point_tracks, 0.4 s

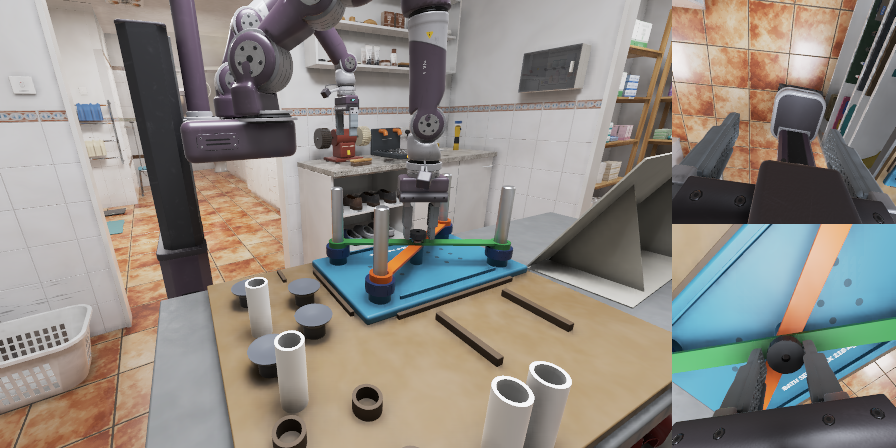R 179 18 679, 2 95 32, -100 0 6, 41. L 38 -335 1147, 2 95 32, 43 28 -86, 94. Base. Camera 1192, -2 -95 -32
0: (421.9, 176.3, 0.640)
1: (432.1, 231.5, 0.677)
2: (403.5, 231.4, 0.680)
10: (345.0, 95.9, 1.108)
11: (352.8, 131.8, 1.098)
12: (338.6, 130.8, 1.196)
base: (0.000, 0.000, 0.000)

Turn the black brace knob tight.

0: (417.5, 176.3, 0.639)
1: (427.9, 231.6, 0.676)
2: (399.8, 231.5, 0.680)
10: (345.3, 96.2, 1.110)
11: (353.1, 132.0, 1.100)
12: (338.9, 131.0, 1.198)
base: (0.000, 0.000, 0.001)
